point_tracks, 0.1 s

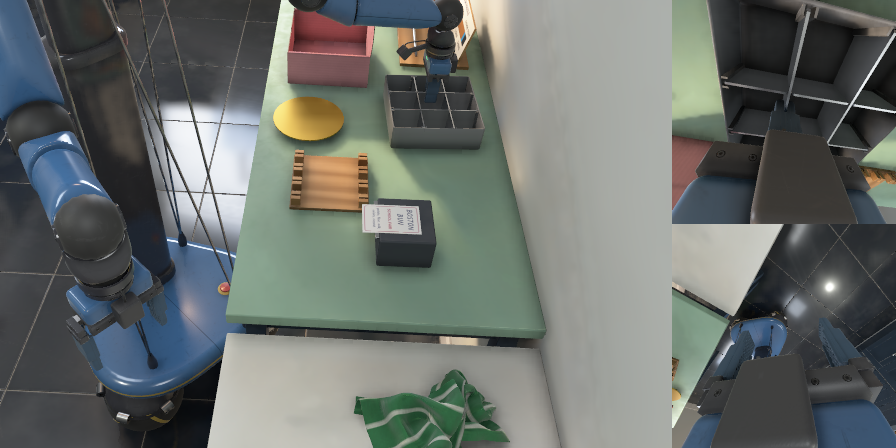R -292 156 894, -5 68 73, -70 50 -51, 94. L 234 -316 1589, -5 68 73, 3 73 -68, 2. Base. Camera 980, 5 -68 -73
0: (107.5, 281.6, 0.807)
1: (159.8, 311.3, 0.924)
2: (89.0, 359.6, 0.865)
10: (437.6, 52.9, 1.502)
11: (430.0, 98.0, 1.582)
12: (428.8, 92.6, 1.597)
base: (0.000, 0.000, 0.000)

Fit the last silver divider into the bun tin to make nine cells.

0: (107.4, 281.5, 0.807)
1: (159.7, 311.3, 0.924)
2: (88.9, 359.5, 0.865)
10: (437.5, 53.0, 1.502)
11: (430.3, 99.9, 1.577)
12: (428.3, 91.0, 1.602)
